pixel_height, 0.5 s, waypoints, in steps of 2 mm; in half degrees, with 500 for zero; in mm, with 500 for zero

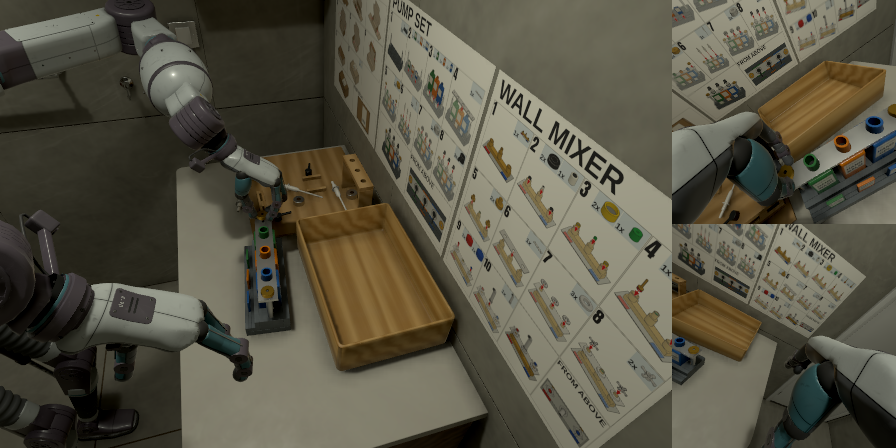R -183 501 264, 1 100 0, 99 -1 12, 119, tips 21 -14 152, 30 130 154, 6 130 154. L -162 674 749, -3 100 -5, -99 -4 -16, 17, tips 21 -38 154, 35 -76 155, 9 -75 154. Camera 1711, 2 69 72, 100 -2 0

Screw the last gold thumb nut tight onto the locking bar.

R181363605t500500500i500500500m500500500 L261213514500500500485t502486497i498509497m500504499
